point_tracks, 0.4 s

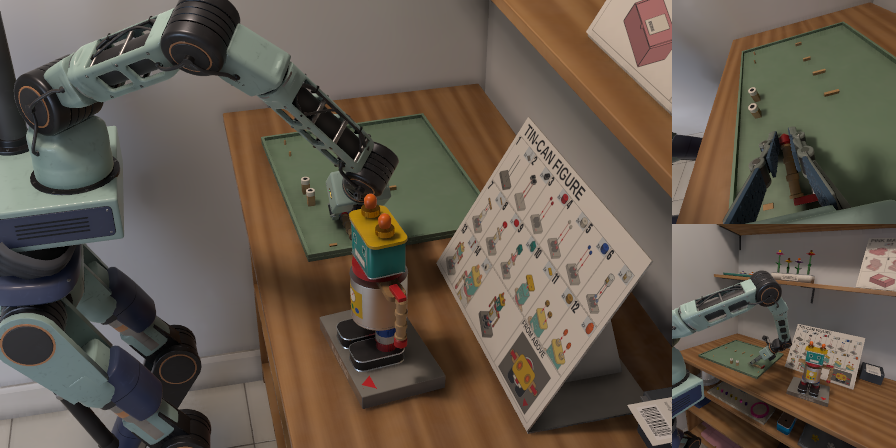R 15 -26 1846, -15 22 97, 97 -17 18, 18. Base. Camera 1012, -4 -84 -54
0: (353.9, 192.8, 1.730)
1: (332.9, 210.5, 1.842)
2: (353.1, 207.1, 1.850)
base: (0.000, 0.000, 0.000)

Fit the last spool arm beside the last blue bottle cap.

0: (353.8, 190.4, 1.728)
1: (337.7, 207.6, 1.842)
2: (348.3, 205.8, 1.845)
